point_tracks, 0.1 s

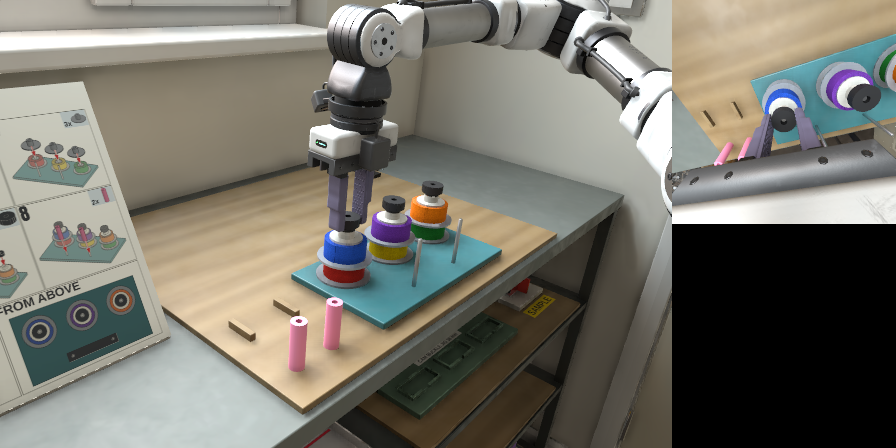R 16 -9 740, -7 91 41, 72 -24 66, 31. Base. Camera 404, 7 -91 -41
0: (355.0, 125.0, 0.690)
1: (333.2, 220.5, 0.723)
2: (360.7, 211.4, 0.756)
base: (0.000, 0.000, 0.000)

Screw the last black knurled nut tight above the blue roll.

0: (354.8, 124.6, 0.691)
1: (331.5, 216.3, 0.734)
2: (362.2, 214.4, 0.747)
